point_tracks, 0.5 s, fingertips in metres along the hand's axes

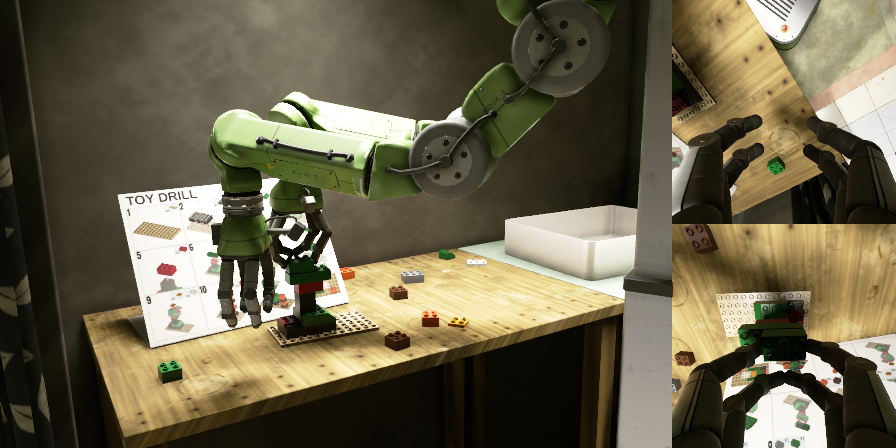R -73 60 1130, -1 95 31, -93 10 -35, 41, tips 18 -27 146, 18 29 146, -18 6 140, -18 -5 140. L -130 131 921, 4 98 20, -14 21 -97, 48, tips 18 32 146, 18 -32 147, -18 -31 147, -18 31 146. Base. Camera 427, -4 -98 -20
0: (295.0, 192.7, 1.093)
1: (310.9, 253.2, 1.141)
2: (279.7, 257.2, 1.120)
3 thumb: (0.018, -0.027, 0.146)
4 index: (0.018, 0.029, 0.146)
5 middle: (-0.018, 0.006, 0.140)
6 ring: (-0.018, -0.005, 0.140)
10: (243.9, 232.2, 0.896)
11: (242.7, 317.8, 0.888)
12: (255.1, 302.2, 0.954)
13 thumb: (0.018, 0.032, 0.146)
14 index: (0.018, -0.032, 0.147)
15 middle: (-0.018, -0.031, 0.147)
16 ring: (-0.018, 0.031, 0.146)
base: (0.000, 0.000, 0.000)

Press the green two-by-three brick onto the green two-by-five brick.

0: (297.4, 202.0, 1.096)
1: (309.6, 262.4, 1.142)
2: (286.1, 265.6, 1.126)
3 thumb: (0.019, 0.000, 0.137)
4 index: (0.017, -0.010, 0.130)
5 middle: (-0.018, -0.007, 0.133)
6 ring: (-0.018, 0.008, 0.133)
10: (243.9, 232.2, 0.897)
11: (242.8, 317.7, 0.888)
12: (255.1, 302.2, 0.954)
14 index: (0.018, -0.033, 0.146)
15 middle: (-0.018, -0.031, 0.146)
16 ring: (-0.018, 0.032, 0.146)
